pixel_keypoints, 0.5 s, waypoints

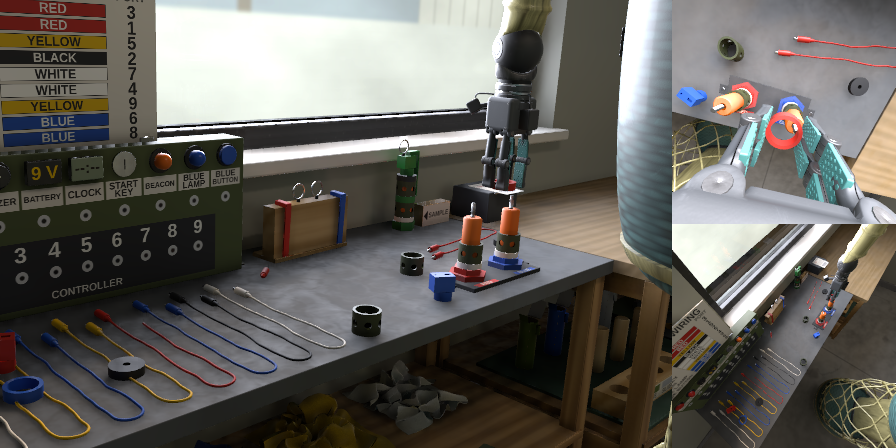R 310 -85 1392, -5 97 25, 73 -14 67, 41. Base. Camera 423, 5 -97 -24

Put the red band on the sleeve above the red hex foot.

R645340446628445448646441445 B500500500
